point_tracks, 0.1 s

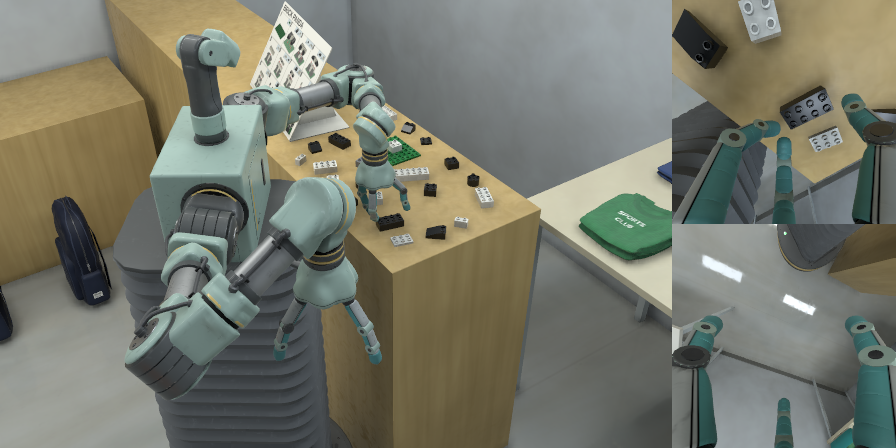R -9 167 1124, 5 80 60, 91 -29 30, 142, tips 0 -82 147, 71 41 147, -71 41 147. L 98 -28 1792, 5 80 59, 95 -22 21, 54, tips 0 78 147, 12 -7 147, -12 -7 146. Base. Camera 2048, -5 -80 -59
0: (324.1, 272.9, 1.053)
1: (279.3, 350.8, 1.100)
2: (376.4, 315.5, 1.149)
3: (0.000, -0.082, 0.147)
4: (0.071, 0.041, 0.147)
5: (-0.071, 0.041, 0.147)
10: (374.4, 169.8, 1.721)
11: (389.7, 208.4, 1.800)
12: (361.0, 214.9, 1.785)
13: (0.000, 0.078, 0.147)
14: (0.012, -0.007, 0.147)
15: (-0.012, -0.007, 0.146)
base: (0.000, 0.000, 0.000)

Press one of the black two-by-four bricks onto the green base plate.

0: (324.1, 272.9, 1.053)
1: (279.3, 350.8, 1.100)
2: (376.4, 315.6, 1.149)
10: (374.4, 174.6, 1.730)
11: (389.6, 212.8, 1.809)
12: (361.1, 219.3, 1.794)
